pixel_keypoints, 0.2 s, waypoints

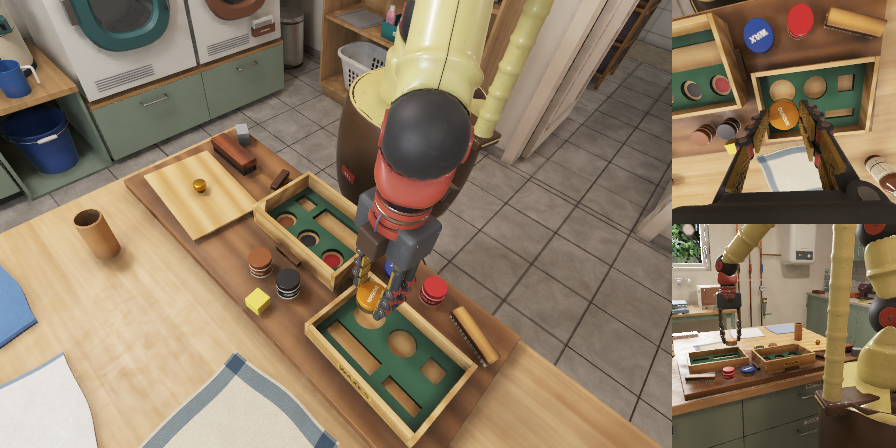R 57 97 563, -9 65 76, 62 63 -46, 45. Camera 1505, 8 -65 -76

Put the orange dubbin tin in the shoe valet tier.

R595579504564622504584670502
